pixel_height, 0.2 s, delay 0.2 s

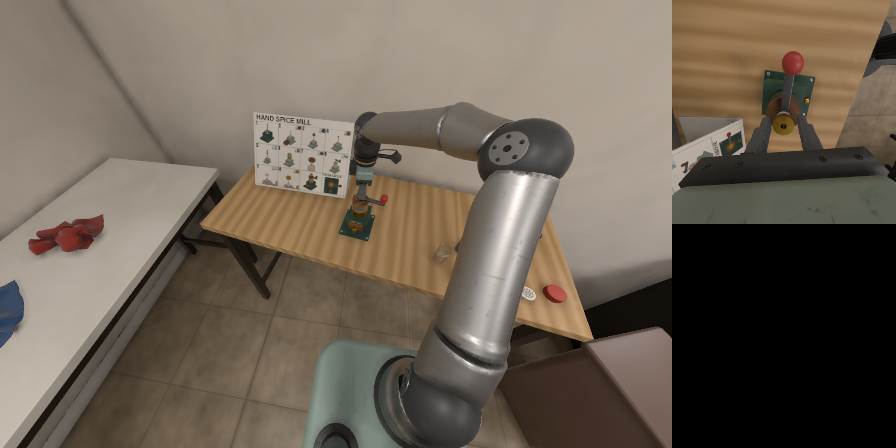R 88 523 560, 1 100 0, -10 0 -100, 38. Base. Head 9 51. Camera 695, 0 78 63, 100 0 0

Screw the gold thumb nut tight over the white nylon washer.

R361191172500393500500
